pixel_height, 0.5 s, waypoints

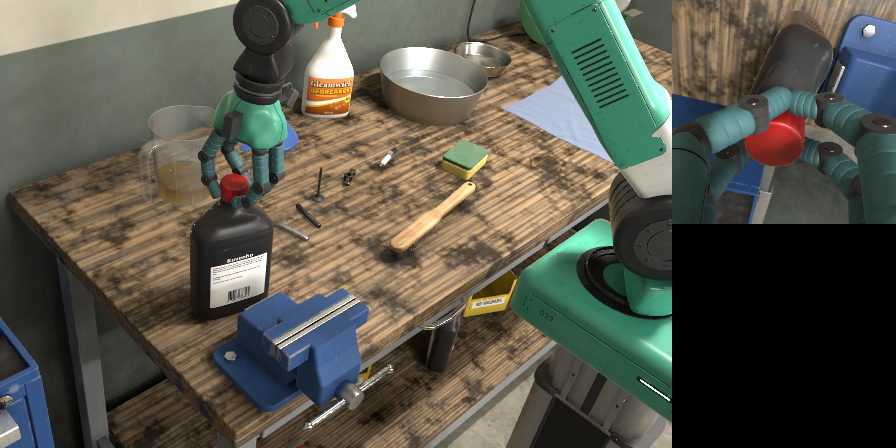R -64 590 821, -11 99 -3, 85 8 -53, 0, tips 22 -2 141, 18 8 143, -18 12 144, -18 -22 147. Camera 804, 7 61 79, 99 -12 0

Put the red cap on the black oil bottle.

R237188214501500499549t497466506i500526504m500521503r500492499
